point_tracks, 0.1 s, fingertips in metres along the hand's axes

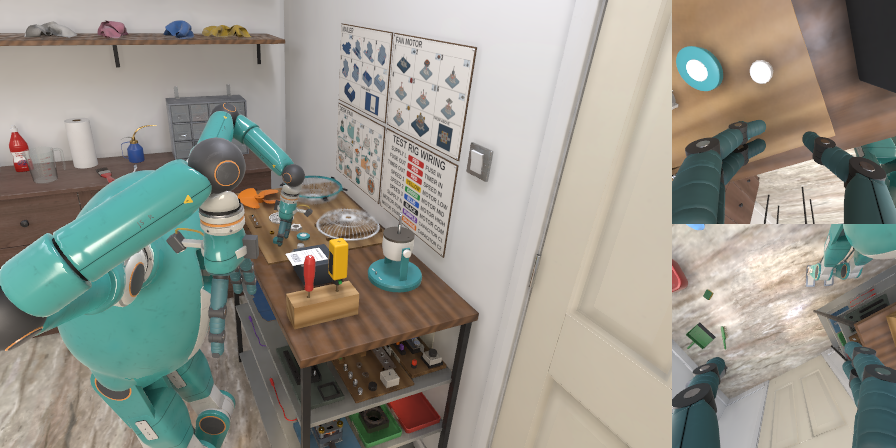R -157 135 711, -1 90 44, 8 -44 89, 126, tips 0 -75 146, 12 74 147, -12 74 147. L -184 47 1600, -21 85 47, -9 47 -88, 39, tips 0 29 145, 12 -28 146, -12 -28 146. Base. Camera 821, 3 -90 -44
0: (224.1, 242.4, 0.658)
1: (216.5, 344.4, 0.646)
2: (243.7, 285.0, 0.777)
3 thumb: (0.000, -0.075, 0.146)
4 index: (0.012, 0.074, 0.147)
5 middle: (-0.012, 0.074, 0.147)
10: (286.6, 206.0, 1.543)
11: (279.2, 241.0, 1.574)
12: (282.5, 232.4, 1.626)
13 thumb: (0.000, 0.029, 0.145)
14 index: (0.012, -0.028, 0.146)
15 middle: (-0.012, -0.028, 0.146)
base: (0.000, 0.000, 0.000)

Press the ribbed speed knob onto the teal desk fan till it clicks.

0: (224.2, 242.4, 0.658)
1: (216.6, 344.4, 0.646)
2: (243.7, 285.0, 0.777)
10: (288.1, 201.6, 1.541)
11: (281.5, 237.2, 1.569)
12: (282.5, 228.5, 1.622)
13 thumb: (0.000, 0.030, 0.145)
